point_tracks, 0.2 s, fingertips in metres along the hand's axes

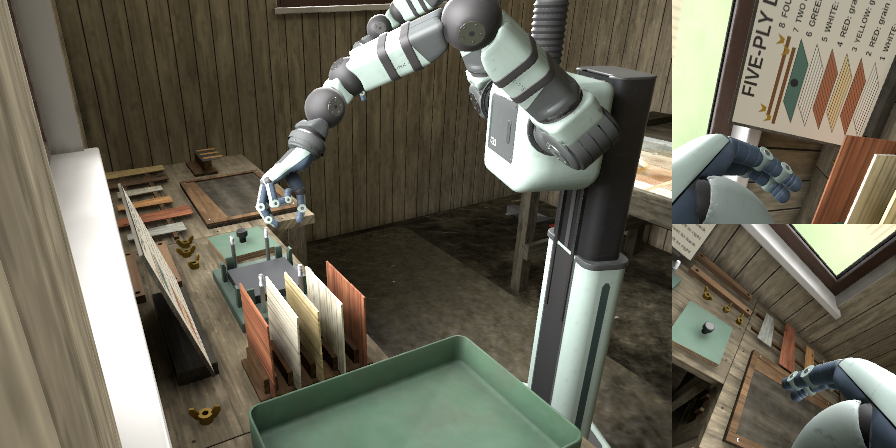R 26 -345 1418, 3 92 40, -100 6 -6, 81, tips 13 -11 103, 20 89 104, 5 90 105, -9 34 56. L -84 -9 874, 16 99 4, 93 -17 31, 30, tips 13 -17 105, 20 -58 106, 5 -60 105, -9 -34 56. Base. Camera 611, -3 -92 -40
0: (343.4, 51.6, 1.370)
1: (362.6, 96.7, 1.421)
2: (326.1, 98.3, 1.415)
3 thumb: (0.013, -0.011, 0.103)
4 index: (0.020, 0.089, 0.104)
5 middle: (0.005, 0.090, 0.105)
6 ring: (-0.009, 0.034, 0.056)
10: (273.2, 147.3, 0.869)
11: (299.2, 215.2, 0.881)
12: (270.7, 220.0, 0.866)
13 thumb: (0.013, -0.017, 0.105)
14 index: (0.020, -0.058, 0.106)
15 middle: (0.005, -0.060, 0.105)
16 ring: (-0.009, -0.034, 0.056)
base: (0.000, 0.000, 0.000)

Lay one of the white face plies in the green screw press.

0: (343.4, 51.7, 1.370)
1: (362.6, 96.7, 1.421)
2: (326.1, 98.3, 1.415)
3 thumb: (0.013, -0.010, 0.103)
10: (264.2, 181.9, 0.859)
11: (290.9, 250.2, 0.860)
12: (266.1, 255.2, 0.843)
13 thumb: (0.013, -0.020, 0.105)
14 index: (0.020, -0.056, 0.106)
15 middle: (0.005, -0.056, 0.105)
